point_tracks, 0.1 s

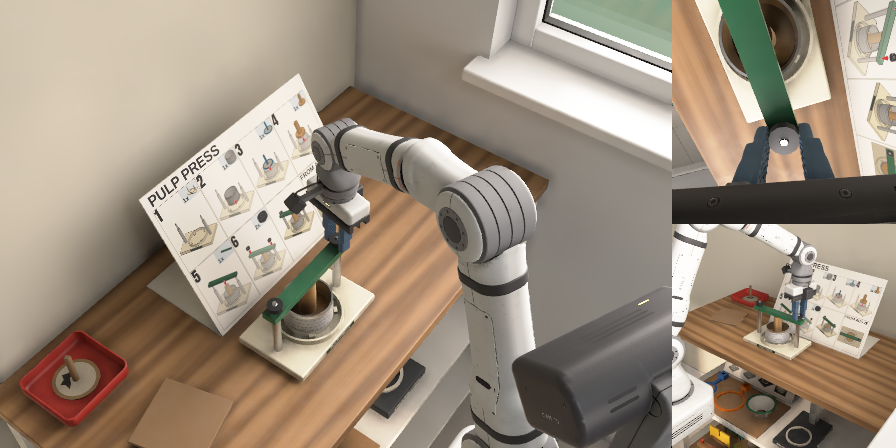R 2 26 1475, -1 67 74, -67 -56 50, 26. Base. Camera 2061, 1 -67 -74
0: (336.8, 190.0, 1.386)
1: (344.9, 245.2, 1.463)
2: (327.4, 230.4, 1.486)
base: (0.000, 0.000, 0.000)

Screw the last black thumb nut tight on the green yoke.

0: (336.7, 189.9, 1.386)
1: (338.9, 245.7, 1.462)
2: (334.3, 229.9, 1.487)
